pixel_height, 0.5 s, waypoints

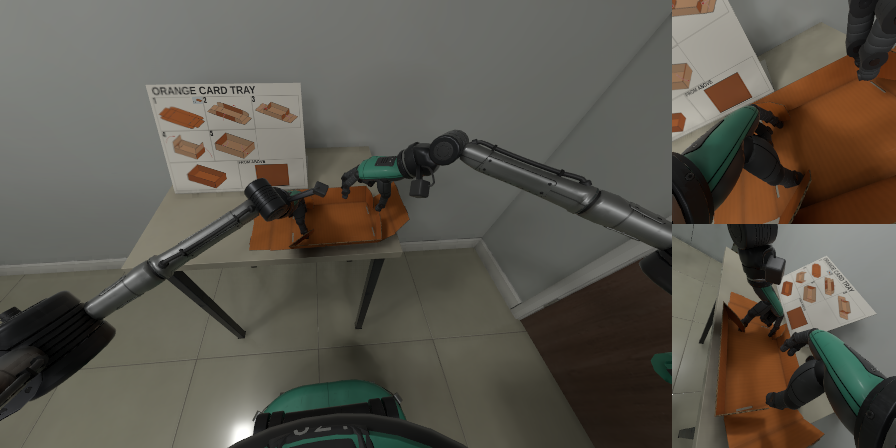R 71 380 404, -14 98 11, -90 -18 41, 72, tips 15 4 124, 24 90 126, 6 91 125, -10 41 66, -22 39 59. L -81 475 415, 23 97 3, 14 0 -99, 55, tips 15 1 124, 15 -94 126, 7 -45 63, -10 -43 56, -22 -42 51. Camera 490, 1 76 65, 100 -1 0

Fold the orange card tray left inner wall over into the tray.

R355220087487532483497t500502500i500499499m500497500r500500499l500500500 L304222006499500500485t501488501i501510501m500500501r500500501l500500501
